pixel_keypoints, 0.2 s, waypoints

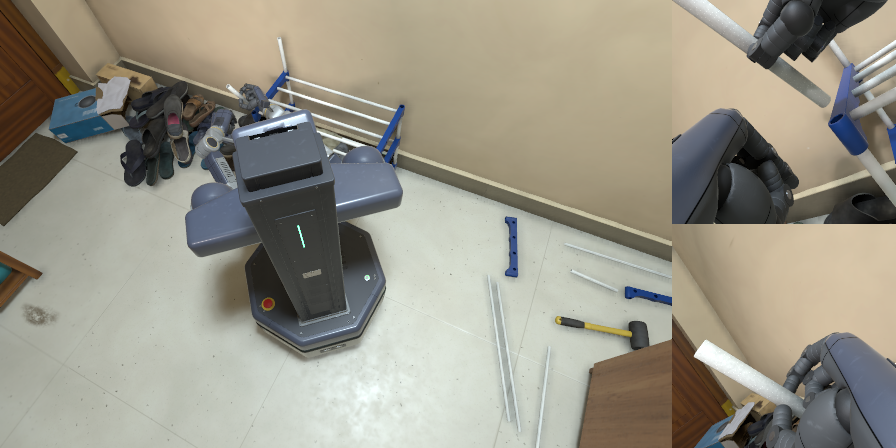R -375 -483 1500, -95 0 31, 5 -98 18, 2, tips 18 35 105, 19 59 107, 6 45 62, -10 43 56, -22 42 51. L -411 -415 1587, 13 -14 98, -8 98 16, 0, tips 21 -44 81, 17 -47 124, 6 -44 74, -10 -40 66, -23 -38 60. Base. Camera 1586, -5 -48 -88

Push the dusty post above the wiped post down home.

R430307503403314503402310502t502516492i504482487m500499501r500500500l500500500 L386341500t500500500i500499500m500500500r500500500l500500501 B500500500
